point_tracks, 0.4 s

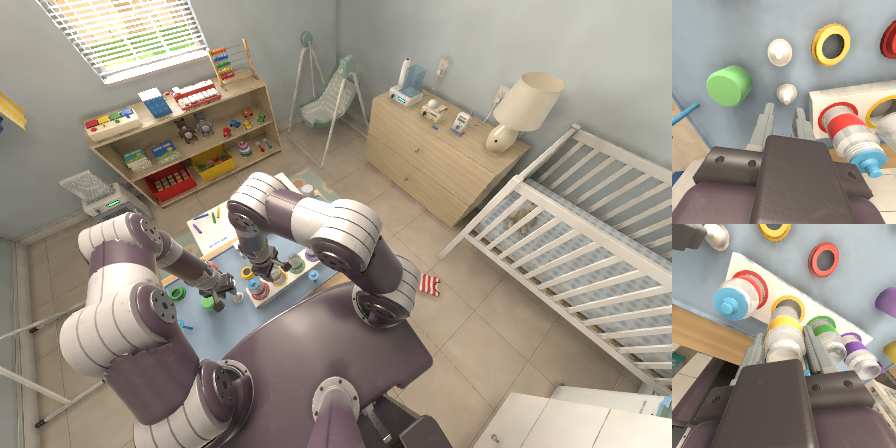R -233 174 821, 0 53 85, 20 -83 52, 52. L -401 256 836, 0 52 85, 95 -27 17, 29. Base. Camera 938, 0 -53 -85
0: (262.3, 257.3, 0.719)
1: (267.9, 279.9, 0.803)
2: (274.8, 261.3, 0.840)
10: (212.9, 282.2, 0.734)
11: (234.4, 289.5, 0.841)
12: (220.9, 293.7, 0.832)
base: (0.000, 0.000, 0.000)

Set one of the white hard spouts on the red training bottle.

0: (264.6, 258.1, 0.750)
1: (269.9, 279.6, 0.833)
2: (276.3, 262.2, 0.870)
10: (219.7, 284.8, 0.770)
11: (239.5, 291.5, 0.876)
12: (226.7, 295.6, 0.868)
